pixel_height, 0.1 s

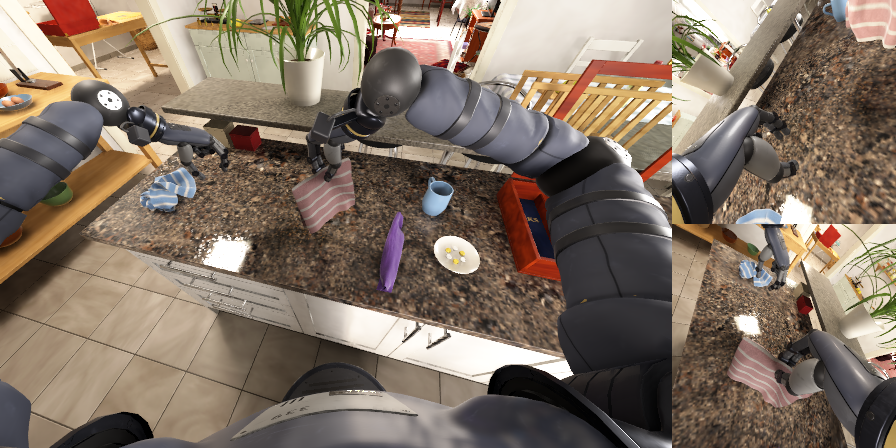R -21 304 371, -1 100 0, -72 -1 69, 0, tips 16 42 123, 23 57 125, 6 57 124, -10 43 56, -22 42 51. L -325 374 475, 1 100 1, -75 2 -66, 42, tips 15 -18 124, 24 -75 126, 7 -75 125, -10 -40 66, -21 -39 60. Base. Head -6 52. Camera 546, 0 78 62, 100 0 0

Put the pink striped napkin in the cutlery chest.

R326173243500503500500t501512495i499493498m500493497r500500500l500500500 L211169173500500500501t500500500i500501500m500500500r500500499l500500500 B500500500
